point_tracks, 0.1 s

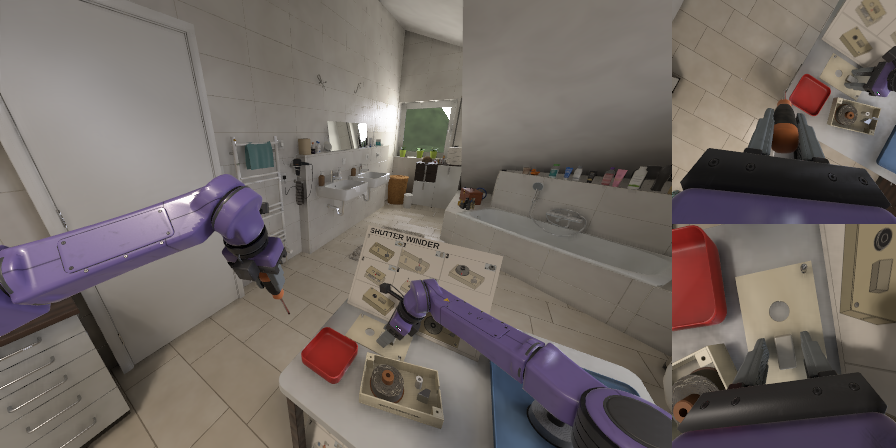R 151 337 679, -36 75 55, 54 -32 78, 46. L -138 122 476, 9 71 70, 97 9 -21, 29. Base. Camera 590, 0 -93 -38
0: (405.8, 313.2, 0.613)
1: (380.6, 342.1, 0.653)
2: (388.6, 326.7, 0.705)
10: (250.2, 244.1, 0.392)
11: (280.7, 282.0, 0.471)
12: (259.7, 278.8, 0.482)
base: (0.000, 0.000, 0.000)

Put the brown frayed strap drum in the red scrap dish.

0: (411.0, 308.0, 0.597)
1: (384.9, 337.9, 0.638)
2: (392.8, 322.5, 0.690)
10: (250.1, 244.1, 0.392)
11: (274.4, 281.0, 0.474)
12: (265.8, 279.7, 0.478)
